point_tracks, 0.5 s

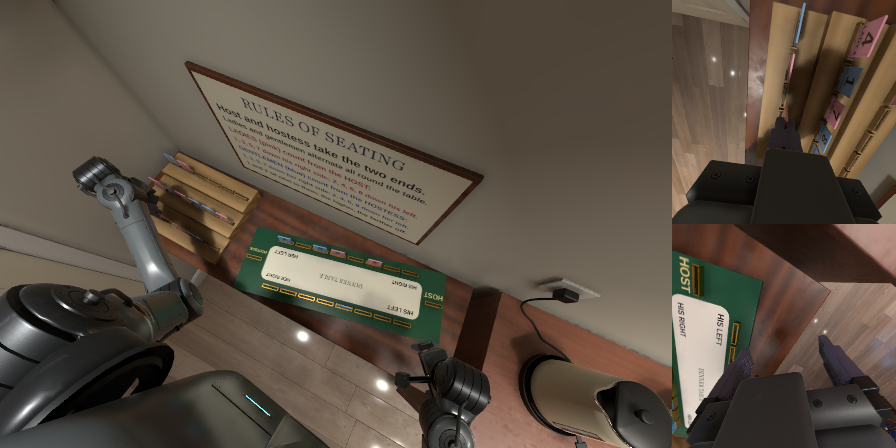R 221 359 650, 0 37 93, 23 90 -36, 94. L -558 -38 806, -1 37 93, 46 -83 33, 2. Base. Camera 1672, 0 -37 -93
0: (442.1, 375.5, 0.539)
1: (415.9, 343.0, 0.671)
2: (432.3, 393.6, 0.629)
10: (125.4, 192.3, 0.695)
11: (156.5, 208.0, 0.810)
12: (151.6, 213.7, 0.803)
base: (0.000, 0.000, 0.000)

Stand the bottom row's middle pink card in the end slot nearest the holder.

0: (442.4, 375.8, 0.539)
1: (416.2, 343.2, 0.671)
2: (432.6, 393.8, 0.629)
10: (157.8, 204.4, 0.668)
11: (184.9, 219.2, 0.783)
12: (181.0, 224.9, 0.776)
